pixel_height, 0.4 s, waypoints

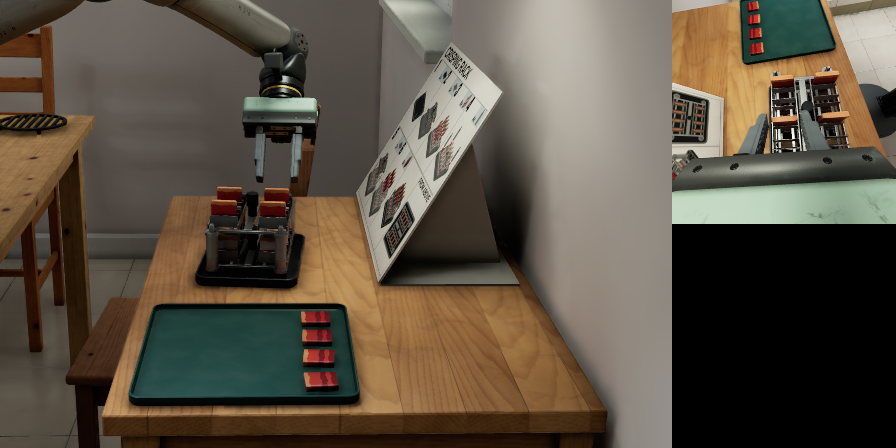R -79 429 1531, -1 72 -69, -100 1 2, 41. Base. Camera 564, 1 31 95, 100 -2 0

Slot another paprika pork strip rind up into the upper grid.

R278157163525518486500 B500500500
